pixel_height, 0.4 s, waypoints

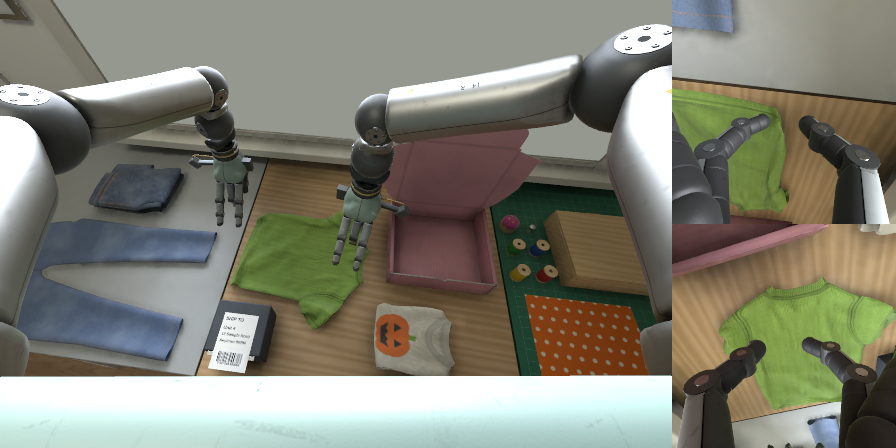R 52 617 378, -5 100 -4, -30 -6 -95, 35, tips 0 -27 145, 23 102 129, 0 25 147, -23 103 129. L -255 652 509, -1 100 -5, 10 5 99, 28, tips 0 24 145, 23 -103 129, 0 -21 146, -23 -100 131. Base. Head 0 57. Camera 749, 0 84 54, 100 0 0

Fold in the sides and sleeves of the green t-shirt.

R348206070498490496501t500500500i500500500m500500500r500499501 L262209048495511500501t500500500i500500500m500499500r500496496 B500500500
